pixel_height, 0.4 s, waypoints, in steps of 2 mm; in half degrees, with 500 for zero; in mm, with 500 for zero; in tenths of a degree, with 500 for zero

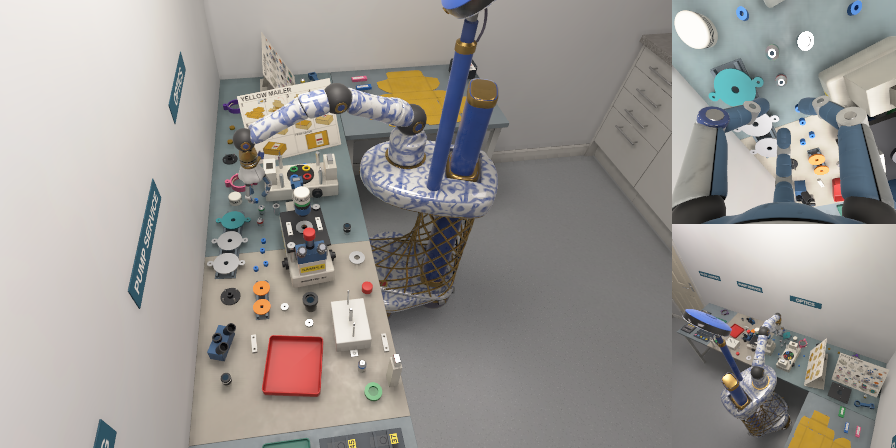R -291 1127 1143, 2 100 1, 70 0 -72, 38, tips 0 -27 147, 23 13 146, -23 13 146. Base. Camera 2093, 0 75 66, 100 0 0

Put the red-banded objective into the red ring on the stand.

R259219414499490501501t500500500i500500500m500500500 B500500500
